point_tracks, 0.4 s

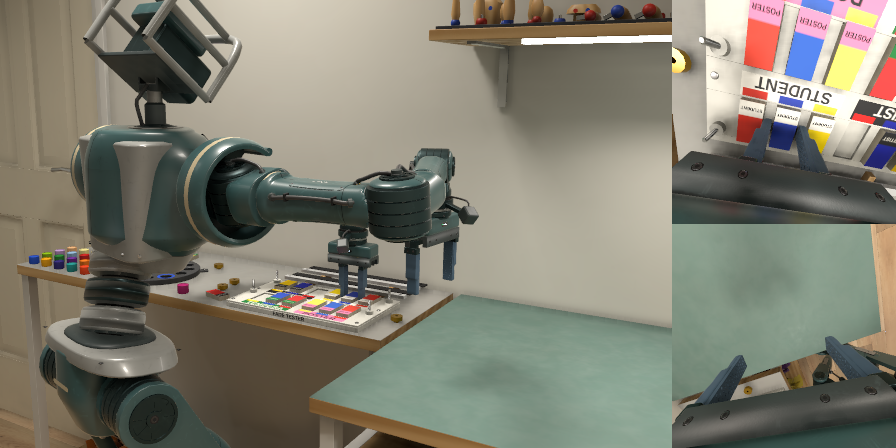R 173 102 1303, 0 98 19, -63 15 -76, 110. L 39 161 1680, 0 98 20, -86 -10 50, 35. Base. Camera 514, 1 -98 -19
0: (432.2, 214.2, 1.279)
1: (448.8, 272.0, 1.352)
2: (410.6, 287.0, 1.253)
10: (352.2, 242.0, 1.656)
11: (341.6, 290.2, 1.693)
12: (362.2, 293.8, 1.666)
base: (0.000, 0.000, 0.000)

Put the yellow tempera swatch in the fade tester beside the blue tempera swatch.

10: (351.8, 234.4, 1.653)
11: (341.3, 282.8, 1.690)
12: (361.9, 286.3, 1.663)
